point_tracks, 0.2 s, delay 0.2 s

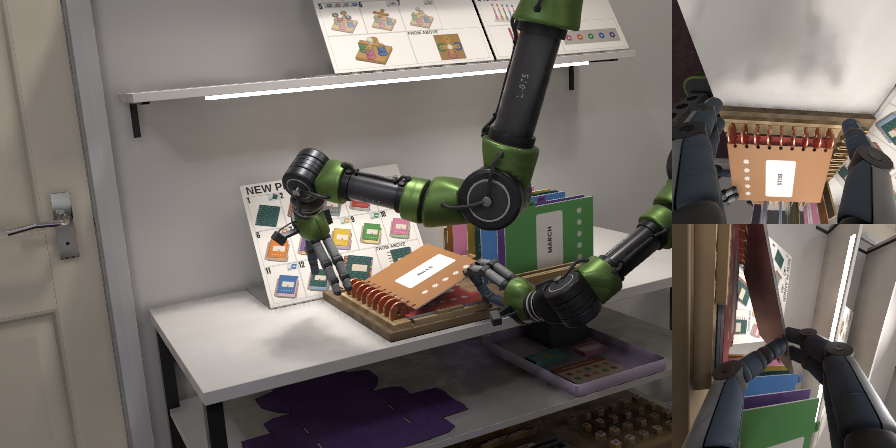R 275 100 1464, -65 -39 65, -13 -79 -60, 0, tips 0 -5 144, 12 7 147, -12 8 146. L -17 105 1462, 27 92 28, -37 -16 91, 126, tips 0 75 145, 12 -74 147, -12 -74 146. Base. Camera 1295, -8 -98 -21
0: (522.1, 300.9, 1.386)
1: (473.0, 276.8, 1.470)
2: (472.9, 269.3, 1.458)
3: (0.000, -0.005, 0.144)
4: (0.012, 0.007, 0.147)
5: (-0.012, 0.008, 0.146)
10: (309.5, 220.2, 1.429)
11: (313.8, 267.8, 1.529)
12: (340.5, 284.7, 1.395)
13: (0.000, 0.075, 0.145)
14: (0.012, -0.074, 0.147)
15: (-0.012, -0.074, 0.146)
base: (0.000, 0.000, 0.000)

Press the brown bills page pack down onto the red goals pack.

0: (520.6, 301.4, 1.384)
1: (471.5, 277.2, 1.468)
2: (471.3, 269.7, 1.456)
3: (0.000, 0.018, 0.131)
4: (0.012, -0.018, 0.133)
5: (-0.012, -0.019, 0.129)
10: (315.4, 219.3, 1.434)
11: (319.7, 266.6, 1.534)
12: (346.9, 283.2, 1.400)
13: (0.000, 0.075, 0.146)
